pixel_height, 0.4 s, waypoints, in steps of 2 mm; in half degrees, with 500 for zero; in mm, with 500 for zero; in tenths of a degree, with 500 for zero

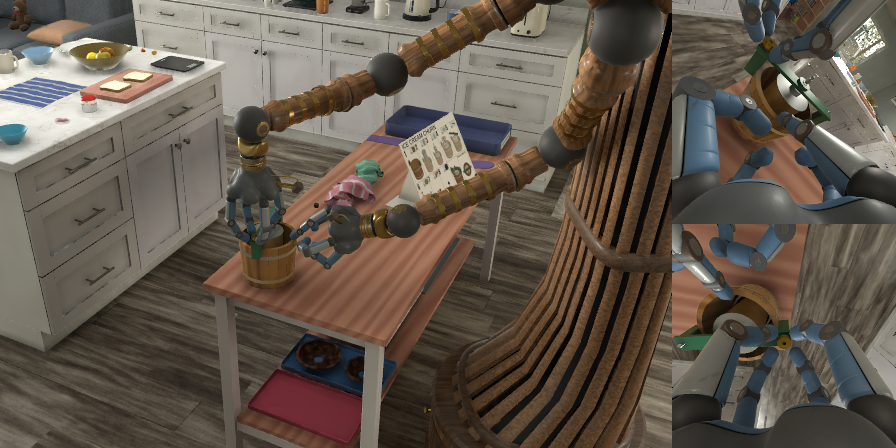R -177 883 1483, -1 100 0, -89 0 -46, 32, tips 0 -26 179, 25 0 178, 0 26 179, -25 0 179. L -80 927 1545, -92 31 24, -30 -95 8, 15, tips 0 0 179, 34 0 132, 0 -34 132, -34 0 132. Base. Camera 1714, 1 50 87, 100 -2 0

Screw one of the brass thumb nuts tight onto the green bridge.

R255232415500407499499t500500500i500500500m500500500r500500500 L296235393500500499485t500496498i500500501m500500500r500500500 B500499500
